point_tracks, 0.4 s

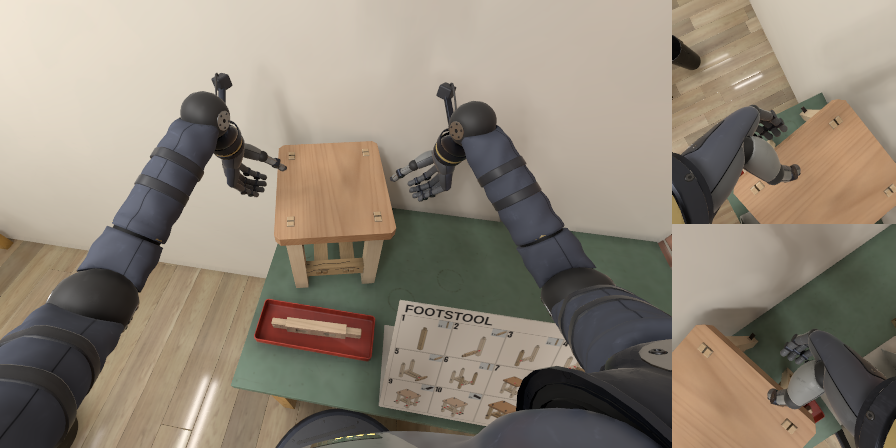R 159 -99 725, -70 34 62, 69 14 71, 58, tips 15 11 124, 21 83 125, 4 84 125, -12 84 122, -26 82 111. L -147 -114 708, 70 23 68, 72 -26 -65, 57, tips 15 -11 124, 21 -83 126, 4 -83 125, -12 -84 122, -28 -86 110. Base. Head -14 54. Camera 842, 0 -59 -80
0: (453.2, 155.3, 0.650)
1: (394.8, 175.9, 0.697)
2: (413.0, 183.9, 0.752)
3: (0.015, 0.011, 0.124)
4: (0.021, 0.083, 0.125)
5: (0.004, 0.084, 0.125)
6: (-0.012, 0.084, 0.122)
7: (-0.026, 0.082, 0.111)
10: (219.0, 151.5, 0.627)
11: (280.0, 165.6, 0.683)
12: (259.9, 178.0, 0.733)
13: (0.015, -0.011, 0.124)
14: (0.021, -0.083, 0.126)
15: (0.004, -0.083, 0.125)
16: (-0.012, -0.084, 0.122)
17: (-0.028, -0.086, 0.110)
base: (0.000, 0.000, 0.000)
head: (-0.238, 0.935)

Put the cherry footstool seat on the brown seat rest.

0: (428.1, 147.2, 0.654)
1: (371.8, 165.7, 0.709)
2: (392.8, 175.6, 0.760)
3: (0.015, 0.010, 0.124)
7: (-0.027, 0.086, 0.110)
10: (232.0, 156.6, 0.639)
11: (289.7, 169.9, 0.703)
12: (267.7, 182.3, 0.749)
13: (0.015, -0.010, 0.124)
14: (0.021, -0.084, 0.126)
15: (0.004, -0.084, 0.125)
17: (-0.028, -0.085, 0.110)
